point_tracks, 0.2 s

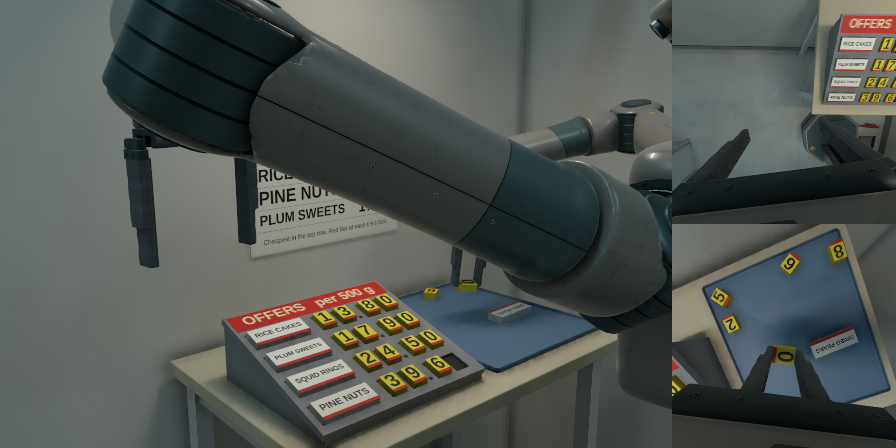R 282 121 1394, -6 95 31, 99 1 15, 39. L -159 24 760, 2 98 20, 68 -16 72, 128. Base. Camera 510, -2 -98 -20
0: (472.0, 226.1, 1.358)
1: (452.1, 278.7, 1.390)
2: (478.2, 278.7, 1.399)
10: (193.6, 140.9, 0.736)
11: (248.7, 232.4, 0.813)
12: (144.2, 255.5, 0.707)
base: (0.000, 0.000, 0.000)

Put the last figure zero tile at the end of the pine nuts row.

0: (475.5, 234.7, 1.272)
1: (457.2, 292.4, 1.296)
2: (473.8, 286.8, 1.329)
10: (193.7, 140.9, 0.736)
11: (248.7, 232.4, 0.813)
12: (144.3, 255.5, 0.707)
